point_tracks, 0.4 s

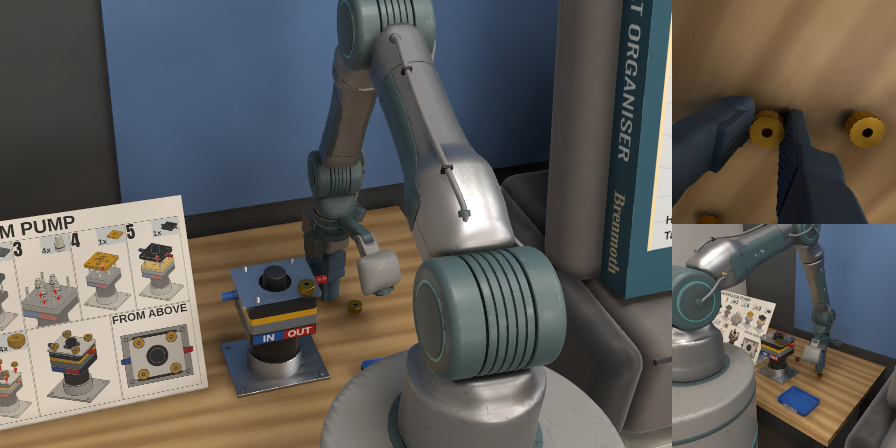R -13 117 1659, -5 81 59, 56 51 -65, 23. Base. Camera 1086, 5 -81 -59
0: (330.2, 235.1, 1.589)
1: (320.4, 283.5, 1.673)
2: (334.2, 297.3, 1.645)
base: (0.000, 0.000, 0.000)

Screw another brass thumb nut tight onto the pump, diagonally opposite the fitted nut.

0: (332.2, 202.5, 1.550)
1: (321.1, 255.0, 1.632)
2: (337.1, 265.8, 1.610)
